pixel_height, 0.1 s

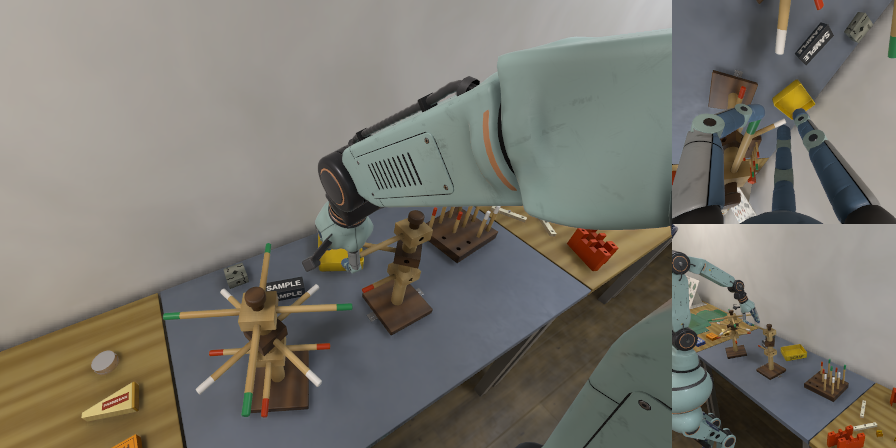R 7 442 423, -8 92 39, -41 -39 83, 30, tips 0 -33 146, 14 13 156, -15 8 156. Base. Head -29 42. Camera 729, 0 67 74, 100 0 0

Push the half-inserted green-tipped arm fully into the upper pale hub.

R344242287501497498498t500501500i500500500m500500500 B500500500 E501500
